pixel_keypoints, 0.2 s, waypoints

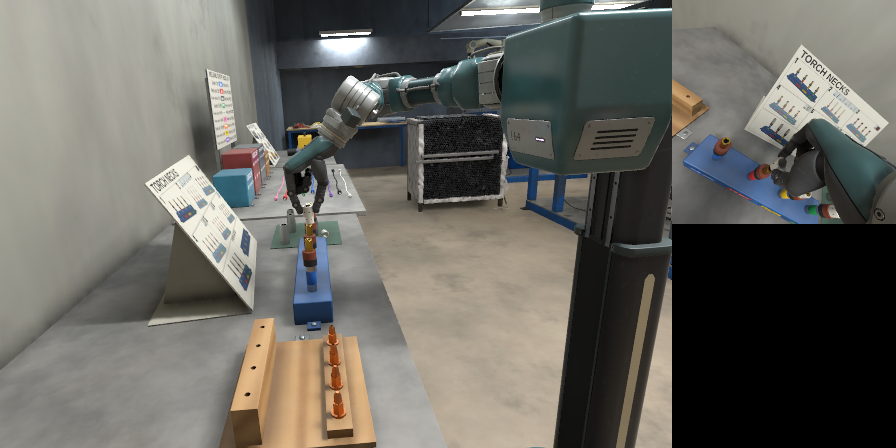R -58 -34 807, 4 96 28, -100 6 -4, 7, tips 15 30 125, 16 60 126, 6 44 67, -10 42 60, -22 40 54. Base. Camera 1180, -5 -96 -29

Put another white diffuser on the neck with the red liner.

R467386504476477503465477504t500507498i501494498m500500501r500500500l500500500 B500500500
